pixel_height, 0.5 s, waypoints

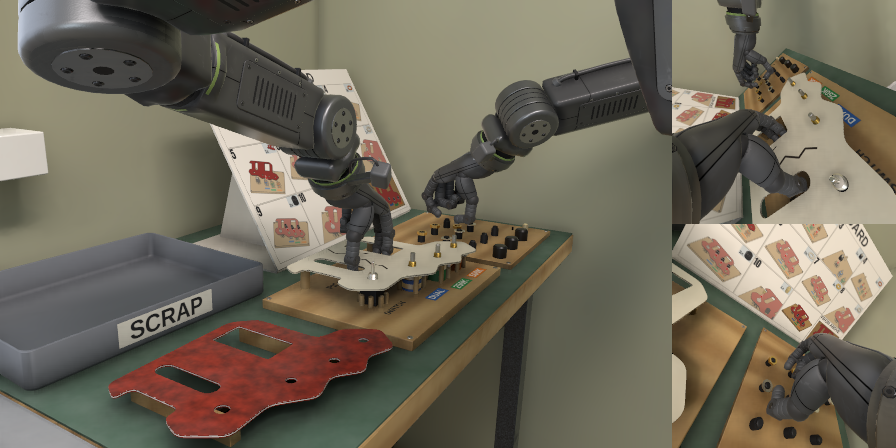R 172 238 891, -5 100 5, -67 -7 73, 14, tips 14 20 90, 14 58 91, 5 36 62, -8 34 55, -18 33 50. L 41 245 717, 0 100 -1, -53 0 -85, 56, tips 13 -5 105, 20 -74 105, 5 -74 105, -8 -34 55, -18 -33 50. Base. Camera 273, 0 26 96, 100 -1 0

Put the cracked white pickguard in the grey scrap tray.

R447220034500500500499t500500500i500500500m500500500r500500500l499500500 L366262026500500500478t500489500i500513500m500513500r500500500l500500501 B500500500
